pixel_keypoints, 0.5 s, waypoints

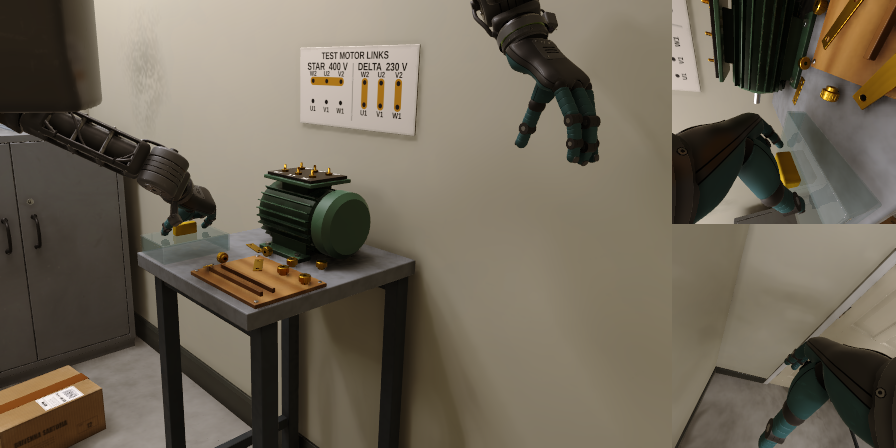R 286 -103 731, 0 95 30, 41 27 -87, 96, tips 15 -12 123, 21 106 124, 4 106 125, -13 107 122. L -321 7 1193, -49 53 69, -74 16 -65, 53, tips 15 0 124, 15 -93 126, 6 -43 74, -10 -40 66. Base. Camera 370, 2 -97 -26

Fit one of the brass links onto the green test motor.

R726240500 L382434491346488490379479493t500500500i500499500m500500499r500500500 B500500500
